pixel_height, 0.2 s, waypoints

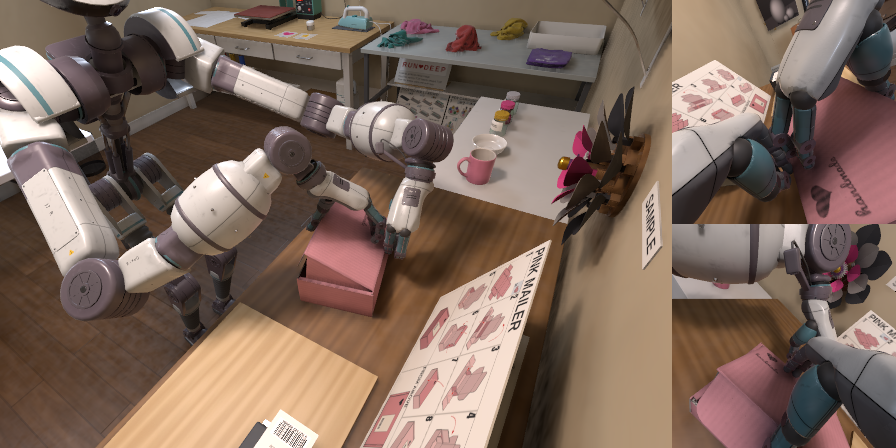R -6 578 619, -4 100 0, 99 4 -11, 119, tips 25 -28 147, 29 122 155, 6 124 155. L 99 613 593, -12 99 3, 23 0 97, 0, tips 19 -50 151, 30 -63 154, 6 -63 154. Base. Camera 698, -4 67 74, 100 6 0

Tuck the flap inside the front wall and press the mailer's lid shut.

R349232114500501501494t497526508i500495501m500498500 L390248081500501501500t501498500i500498501m500500500 B500500500
